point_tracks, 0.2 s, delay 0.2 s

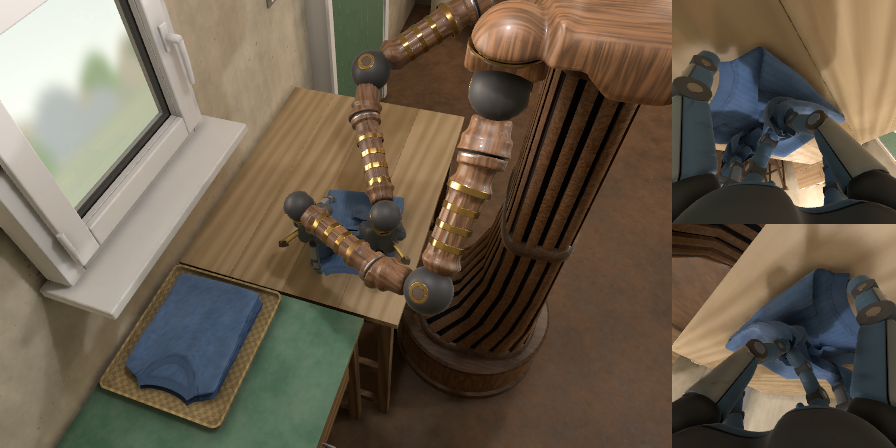R 137 51 1587, 4 25 97, -98 -16 8, 1, tips 0 -1 177, 116 0 177, 0 20 177, -115 0 177. L -31 32 1616, 23 28 93, -96 -11 27, 1, tips 0 8 179, 116 0 177, 0 -12 179, -116 0 177. Base. Camera 2135, -6 -63 -77
0: (381.4, 230.2, 1.471)
1: (383.0, 240.1, 1.586)
2: (376.2, 238.9, 1.588)
3: (0.000, -0.001, 0.177)
4: (0.116, 0.000, 0.177)
5: (0.000, 0.020, 0.177)
6: (-0.115, 0.000, 0.177)
10: (314.9, 222.6, 1.504)
11: (322.1, 233.0, 1.619)
12: (328.4, 233.8, 1.613)
13: (0.000, 0.008, 0.179)
14: (0.116, 0.000, 0.177)
15: (0.000, -0.012, 0.179)
16: (-0.116, 0.000, 0.177)
base: (0.000, 0.000, 0.000)

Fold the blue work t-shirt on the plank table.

0: (380.6, 237.0, 1.473)
1: (382.0, 246.5, 1.588)
2: (375.5, 245.4, 1.590)
3: (0.000, 0.026, 0.155)
5: (0.000, -0.021, 0.147)
6: (-0.116, 0.000, 0.177)
10: (314.3, 229.6, 1.506)
11: (321.6, 239.5, 1.621)
12: (327.7, 240.3, 1.615)
13: (0.000, -0.024, 0.154)
15: (0.000, 0.032, 0.142)
